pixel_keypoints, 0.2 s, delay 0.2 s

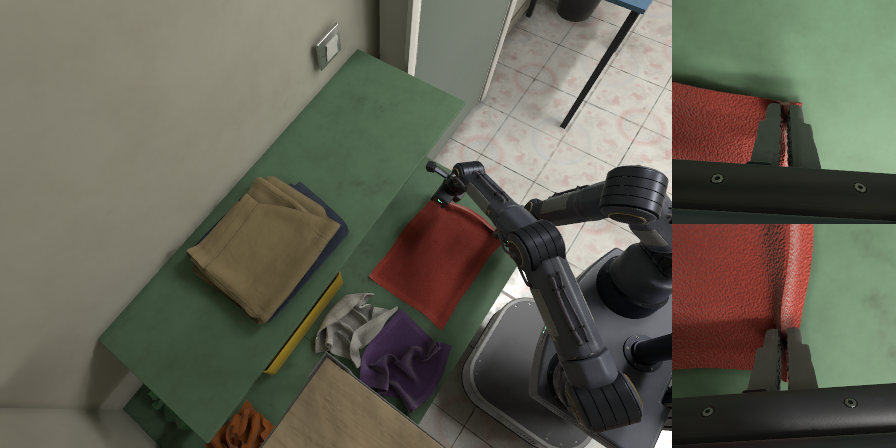R 489 28 1324, -13 23 97, 61 -75 26, 6. L 321 -85 1391, -15 21 97, 61 -75 26, 5. Base. Camera 2070, -10 -39 -91

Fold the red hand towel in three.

R689493457663515459668501461 L617435457604447461597460459
